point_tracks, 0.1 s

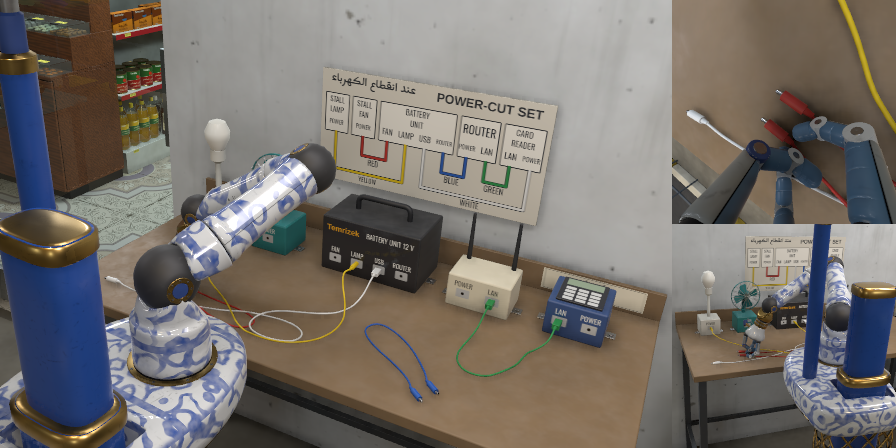R -390 147 1699, -37 69 62, 71 64 -30, 28, tips 0 28 102, 17 10 133, -17 10 133. Base. Camera 894, 4 -90 -43
0: (183.1, 251.0, 1.625)
1: (164.8, 278.0, 1.706)
2: (177.8, 291.5, 1.692)
3: (0.000, 0.028, 0.102)
4: (0.017, 0.010, 0.133)
5: (-0.017, 0.010, 0.133)
base: (0.000, 0.000, 0.000)

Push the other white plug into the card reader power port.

0: (183.1, 251.0, 1.625)
1: (164.8, 278.1, 1.706)
2: (177.8, 291.5, 1.692)
3: (0.000, 0.028, 0.100)
5: (-0.017, 0.010, 0.132)
